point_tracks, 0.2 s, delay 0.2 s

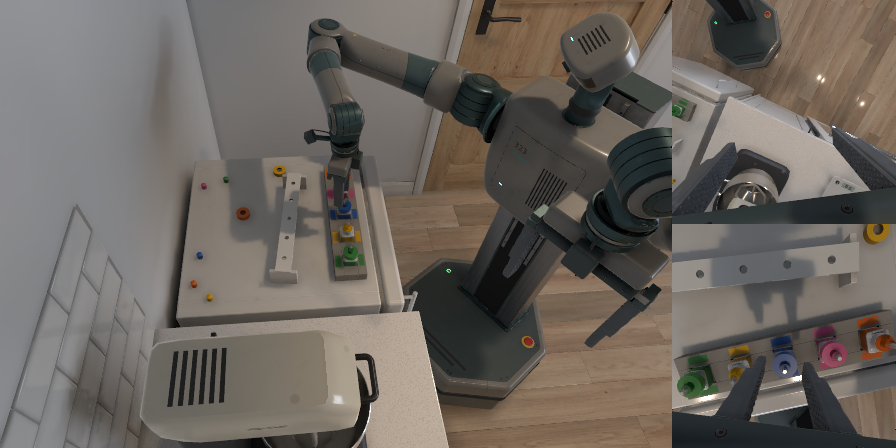R 15 -80 1289, -3 61 79, 28 -76 59, 49. L 304 108 673, -3 61 79, 64 62 -45, 128. Base. Camera 1940, 3 -61 -79
0: (342.3, 161.8, 1.193)
1: (336.9, 202.8, 1.268)
2: (343.9, 184.3, 1.309)
10: (589.7, 252.0, 0.578)
11: (597.6, 338.4, 0.639)
12: (508.8, 264.9, 0.706)
base: (0.000, 0.000, 0.000)

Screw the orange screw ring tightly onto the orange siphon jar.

0: (314.6, 159.9, 1.193)
1: (321.5, 200.4, 1.270)
2: (308.2, 182.8, 1.307)
10: (589.2, 252.1, 0.578)
11: (597.0, 338.3, 0.639)
12: (508.4, 264.9, 0.706)
